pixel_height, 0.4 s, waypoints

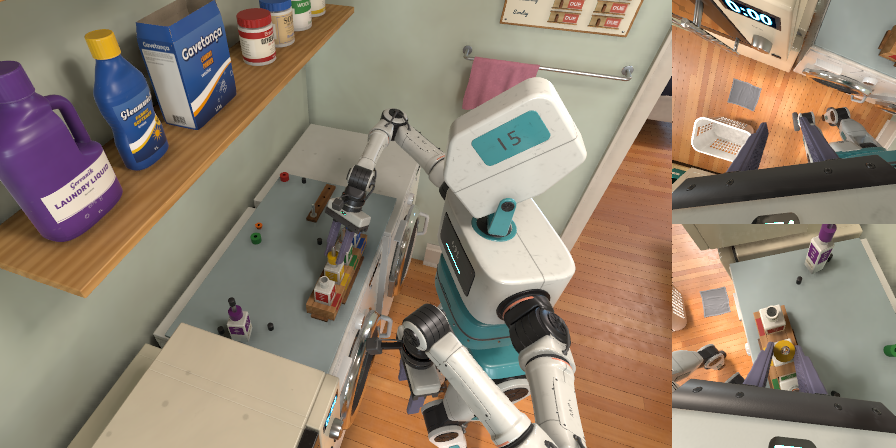R -19 964 825, -29 91 -31, -72 1 70, 37. L 141 882 376, 0 100 0, -14 0 99, 60. Base. Camera 1121, -1 71 71, 100 1 0

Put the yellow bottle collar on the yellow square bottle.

R333255154500500500513 B500500500
